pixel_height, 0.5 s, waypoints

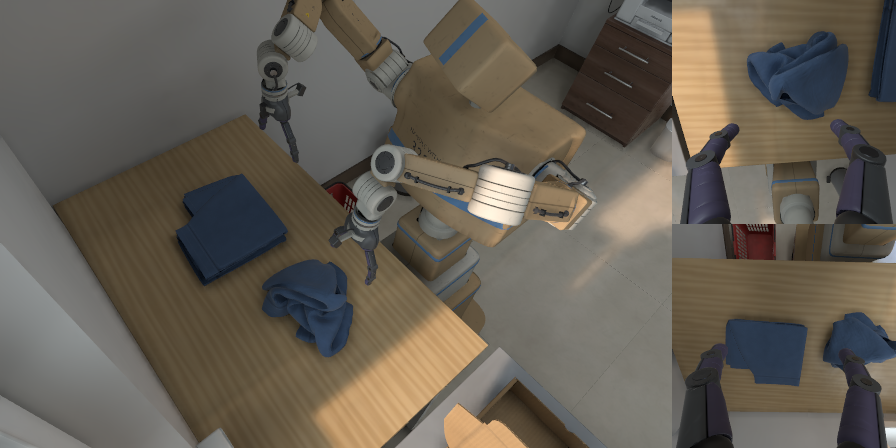R -110 847 891, 0 100 0, 63 0 -78, 126, tips 0 -74 146, 0 74 147. L 77 931 587, -12 99 -5, -62 -4 78, 109, tips 0 64 147, 0 -62 148. Base. Camera 1157, 4 80 60, 100 -4 0

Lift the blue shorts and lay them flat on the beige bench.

R278140310 L334288192493500518483t500491499i500510500 B500500500
